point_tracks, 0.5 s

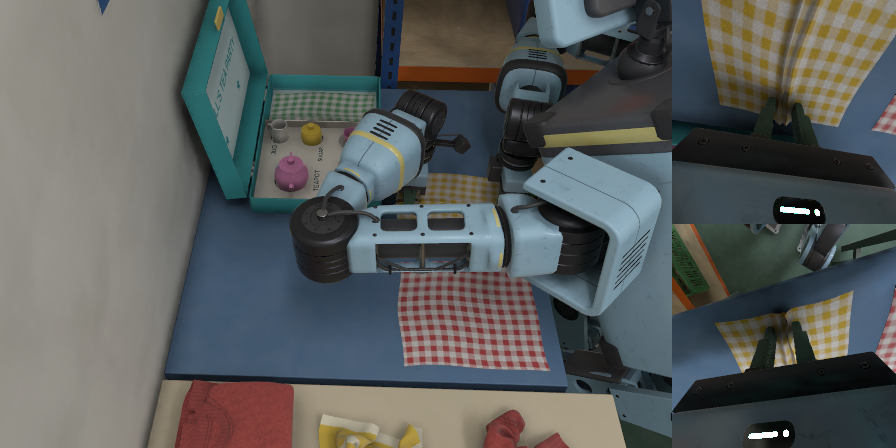R 318 -33 1279, 0 66 75, -8 75 -66, 24. L 138 -45 1289, -1 66 75, -8 75 -66, 24. Base. Camera 948, 0 -66 -75
0: (515.8, 158.8, 1.189)
1: (501.8, 197.1, 1.293)
2: (503.8, 213.9, 1.264)
10: (413.7, 153.0, 1.199)
11: (407.3, 207.8, 1.275)
12: (407.5, 191.2, 1.303)
base: (0.000, 0.000, 0.000)

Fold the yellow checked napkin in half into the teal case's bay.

0: (514.9, 159.7, 1.192)
1: (501.7, 200.3, 1.292)
2: (503.1, 212.0, 1.271)
10: (413.5, 154.2, 1.201)
11: (407.2, 206.3, 1.281)
12: (407.4, 194.8, 1.301)
